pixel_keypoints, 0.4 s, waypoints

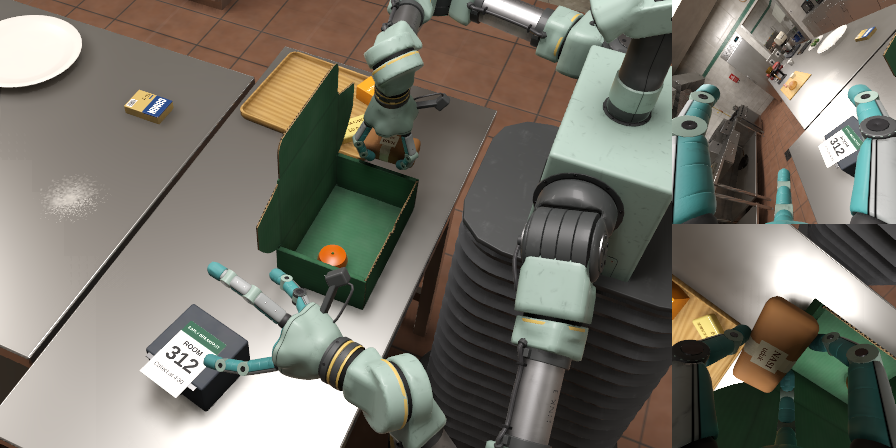R 99 -137 1434, 3 52 85, -36 80 -48, 63, tips 0 -48 147, 28 22 146, -28 22 146. L -125 102 993, -81 -39 44, 57 -37 73, 142, tips 0 82 147, 71 -41 147, -71 -41 147. Base. Camera 2019, 3 -64 -77

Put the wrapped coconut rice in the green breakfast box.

R527371461535411461520456466t500507499i502496500m498496500 L476681500441578500357662500 B500500500
